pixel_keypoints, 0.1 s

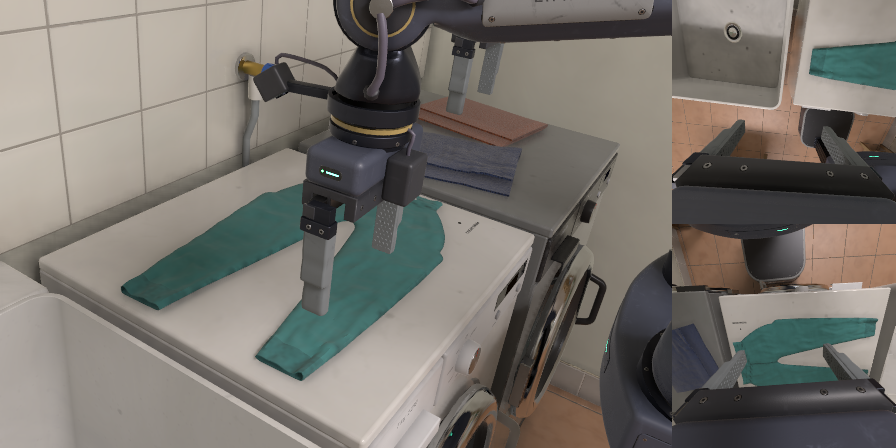R 184 -176 864, -9 87 48, -51 37 -78, 110. L 15 36 552, -9 87 48, 51 -37 78, 110. Base. Camera 525, 10 -87 -48

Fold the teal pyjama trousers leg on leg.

R653168500649290500617321500 L533365500550517500477611500 B504509500
